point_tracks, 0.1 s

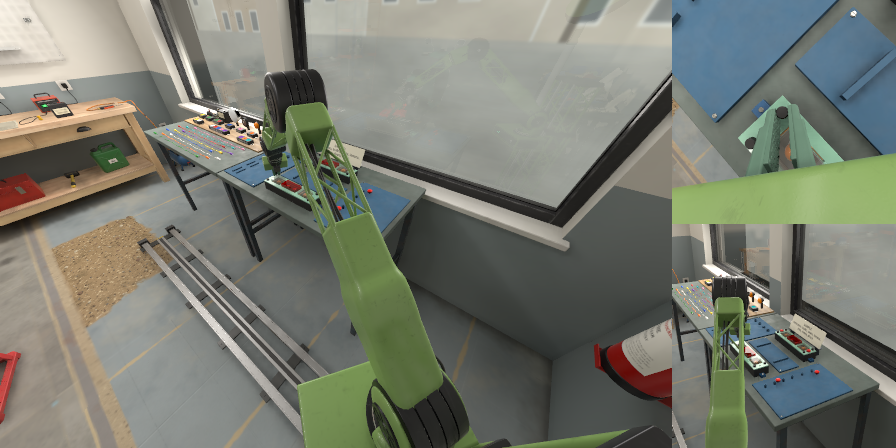R -312 -260 1179, -18 33 93, 93 -25 27, 13. Base. Head -16 42. Camera 1474, 0 -74 -67
0: (274.0, 160.1, 1.067)
1: (272.5, 174.1, 1.174)
2: (278.7, 173.0, 1.183)
base: (0.000, 0.000, 0.000)
head: (-0.279, 0.735)

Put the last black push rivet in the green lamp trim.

0: (274.1, 160.9, 1.070)
1: (273.1, 174.7, 1.178)
2: (278.4, 173.7, 1.185)
